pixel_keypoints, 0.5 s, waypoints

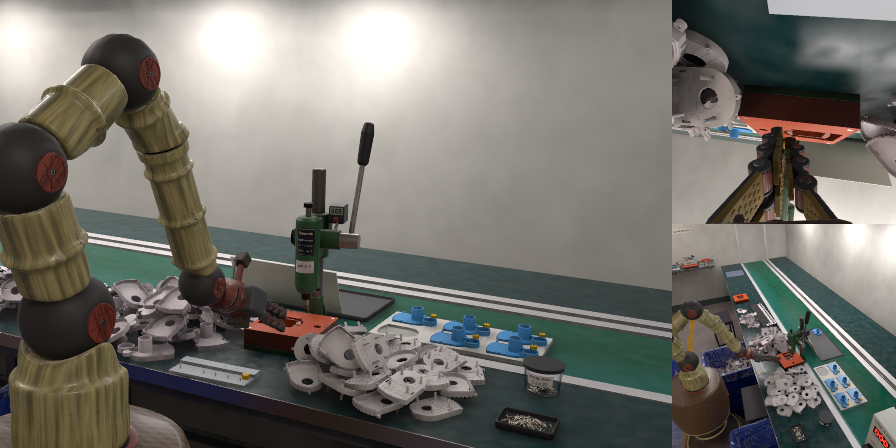R -122 198 1589, 41 34 85, -91 6 42, 1. Base. Camera 596, 3 -98 -20

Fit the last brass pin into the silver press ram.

R427654540463635538457635537 B500500500
